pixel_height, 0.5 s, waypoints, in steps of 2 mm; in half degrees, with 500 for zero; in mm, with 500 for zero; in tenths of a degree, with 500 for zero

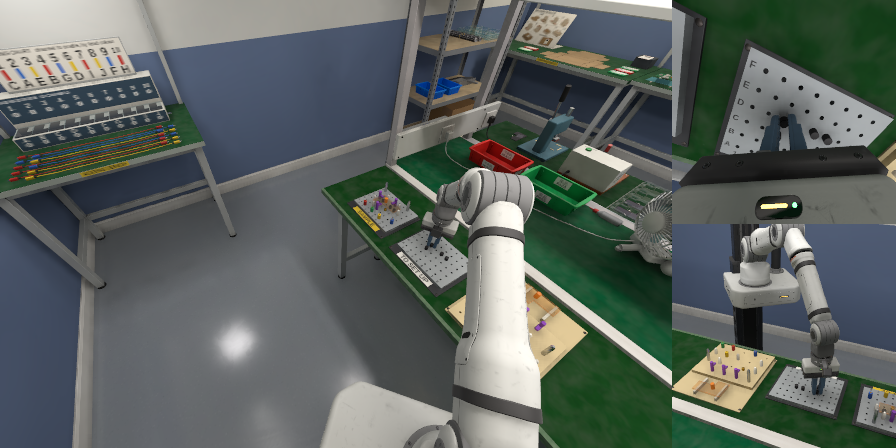R 353 771 647, 0 100 -1, 87 0 -48, 12. Base. Camera 1551, 0 72 70, 100 0 0

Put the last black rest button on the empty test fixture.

R431243389500500500515 B500500500
